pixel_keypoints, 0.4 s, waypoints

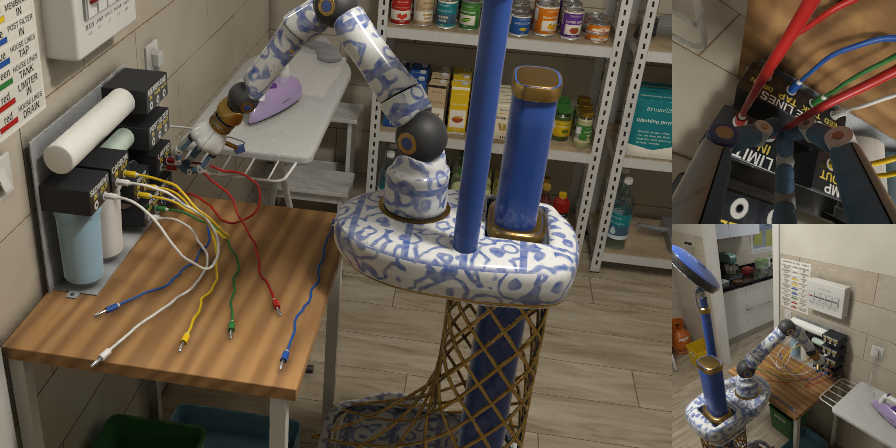R -377 -142 2181, -64 61 47, -17 48 -86, 1, tips 0 -11 144, 5 5 143, -5 4 142. Base. Camera 1075, 4 -88 -48

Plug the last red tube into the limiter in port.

R368363501343407504339416499t500520488i478485482m521487483 B500500500
